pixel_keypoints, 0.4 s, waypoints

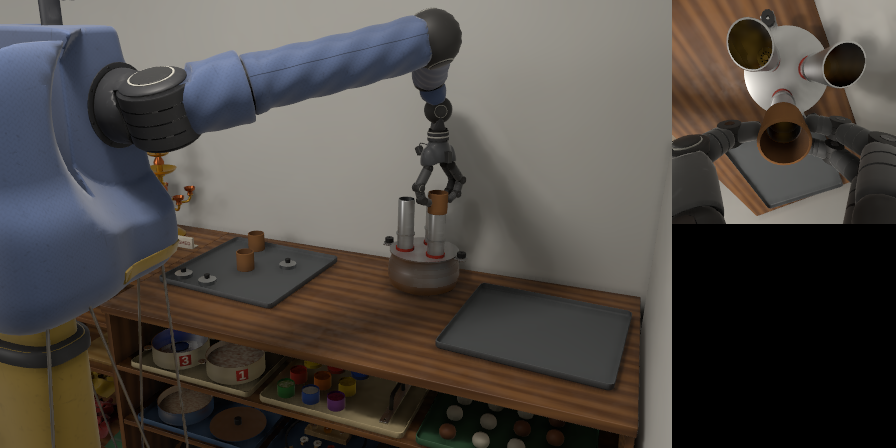R 292 -63 1866, 4 95 30, 83 -20 52, 48, tips 0 -37 162, 15 33 160, -15 33 161. Base. Camera 823, -1 -95 -32

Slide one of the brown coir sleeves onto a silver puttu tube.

R599433510592496512606491508t500511496i500494499m500493498 B500500500
